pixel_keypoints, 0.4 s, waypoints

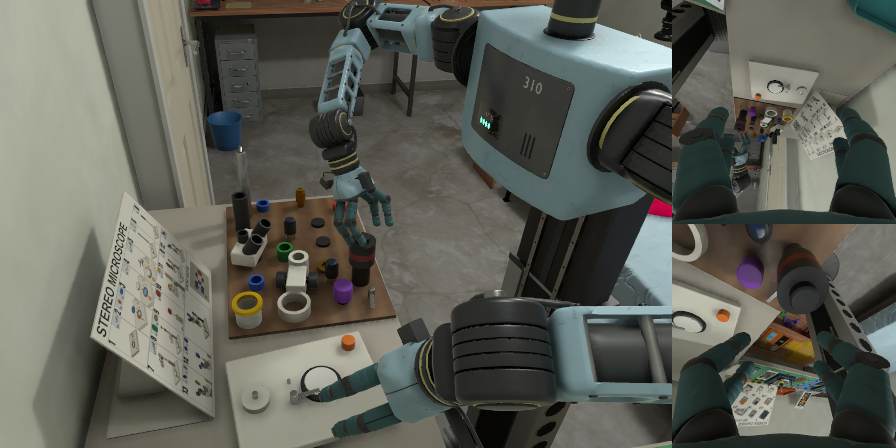R 68 12 1038, 35 89 28, 69 -45 57, 68, tips 18 -42 131, 19 42 131, -19 42 131, -19 -42 131. L 58 177 547, -26 39 88, -89 26 -38, 112, tips 19 66 131, 19 -66 131, -19 -66 131, -19 66 131. Base. Camera 811, 1 -81 -59

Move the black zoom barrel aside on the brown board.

R510423534519516527543485536t500500500i500500500m500500500r500499500 L599721500 B500500500
